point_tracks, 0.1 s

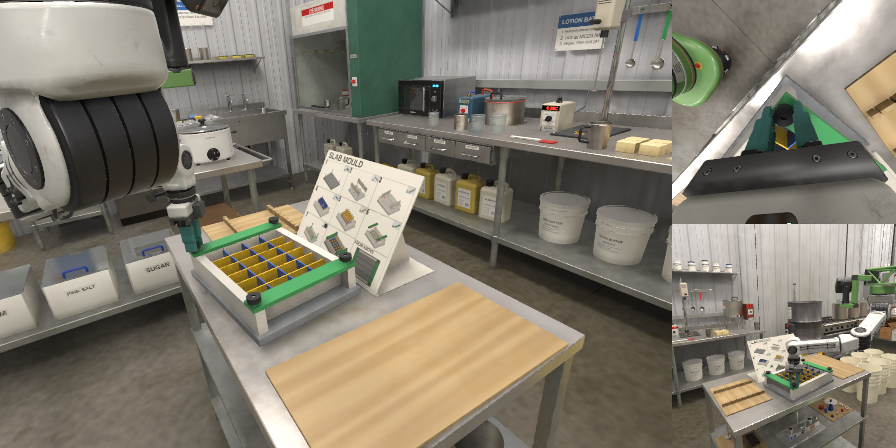R -372 52 1009, 7 92 39, 4 -40 92, 28. Base. Camera 526, -7 -92 -39
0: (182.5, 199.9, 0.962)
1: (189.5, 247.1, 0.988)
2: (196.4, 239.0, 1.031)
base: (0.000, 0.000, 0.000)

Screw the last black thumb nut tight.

0: (182.6, 200.0, 0.962)
1: (190.0, 244.6, 1.002)
2: (196.0, 241.5, 1.017)
